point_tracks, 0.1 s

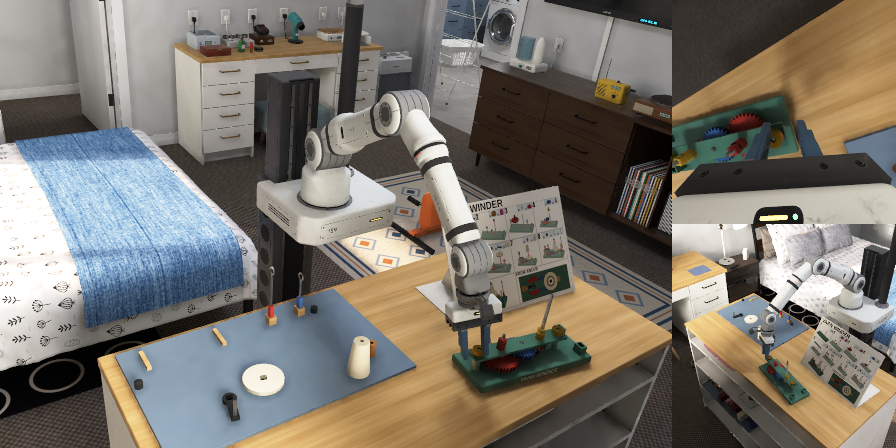R 303 277 1371, 11 93 36, -97 17 -15, 36. Base. Camera 1811, 8 -88 -47
0: (472.1, 301.5, 1.328)
1: (485.9, 347.3, 1.375)
2: (461.7, 352.5, 1.366)
base: (0.000, 0.000, 0.000)

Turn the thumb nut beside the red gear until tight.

0: (465.1, 300.0, 1.331)
1: (478.8, 345.8, 1.378)
2: (455.0, 350.9, 1.370)
